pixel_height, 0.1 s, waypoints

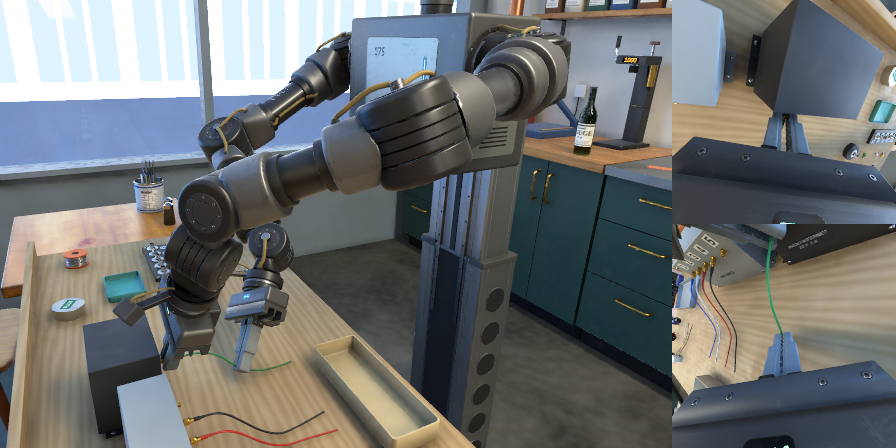R -139 487 673, -15 66 -73, -69 46 56, 1. L -233 438 618, -36 90 23, -44 -38 81, 7. Base. Camera 512, 1 34 94, 100 -2 0

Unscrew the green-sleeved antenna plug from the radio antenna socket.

R241362026499500500499 L171358072548501527493 B500500500
